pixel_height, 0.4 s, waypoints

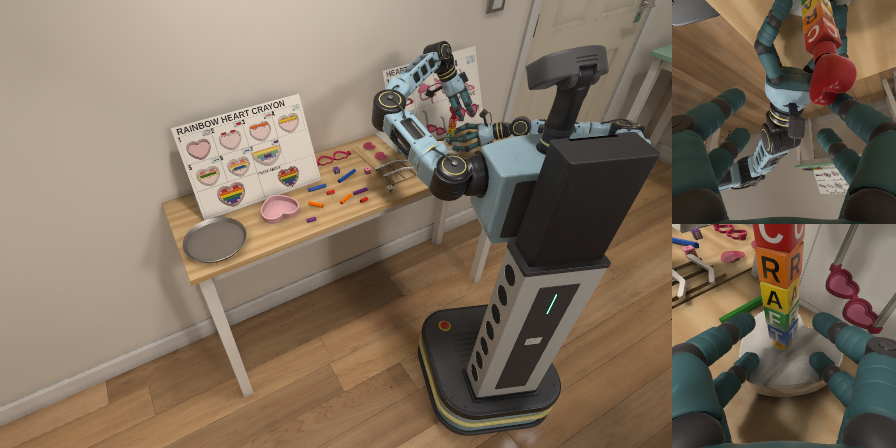R 409 866 1369, -89 37 27, 29 0 96, 43, tips 19 -30 131, 19 30 131, -19 30 131, -19 -30 131. L 414 729 1341, 52 85 -7, 13 0 99, 60, tips 19 39 131, 19 -37 131, -19 -38 131, -19 37 131. Base. Camera 923, -3 68 73, 100 4 0

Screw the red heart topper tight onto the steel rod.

R455139053500500499501t500500500i500500500m500506500r500498501 L460112194500500500499t500499500i500500500m500500500r500501500 B500500500
